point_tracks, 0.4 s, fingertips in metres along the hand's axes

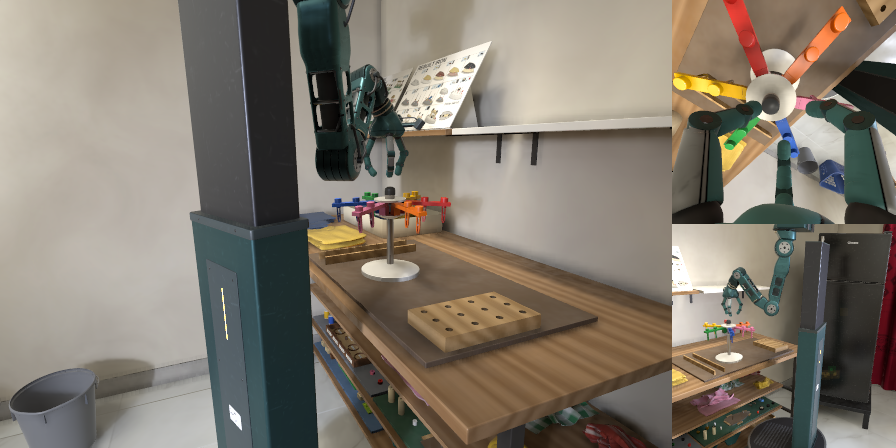R 140 -145 1057, 4 98 18, -84 13 -52, 60, tips 0 -38 153, 33 19 153, -33 19 152. Base. Camera 401, -3 -98 -21
0: (385.4, 125.2, 1.036)
1: (397.0, 169.4, 1.078)
2: (374.5, 170.9, 1.036)
3 thumb: (0.000, -0.038, 0.153)
4 index: (0.033, 0.019, 0.153)
5 middle: (-0.033, 0.019, 0.152)
base: (0.000, 0.000, 0.000)

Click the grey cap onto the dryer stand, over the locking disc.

done
